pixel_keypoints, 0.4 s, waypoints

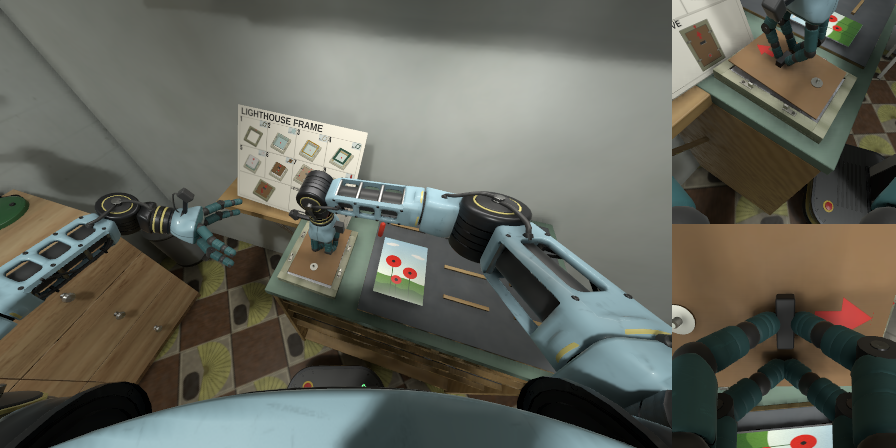R -22 57 642, 8 56 83, 33 -80 50, 6, tips 19 -10 130, 19 12 131, -19 5 130, -19 -5 130. L -239 15 550, 89 16 43, 22 68 -70, 112, tips 19 88 117, 19 -88 117, -19 -88 118, -19 87 118. Base. Camera 602, 0 -60 -80

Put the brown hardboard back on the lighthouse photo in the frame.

R485496505489534508491527501t500515493i500477487m500480488r500520488 L345496500400538500405482500t500500500i500500500m500499499r500501499 B500500500
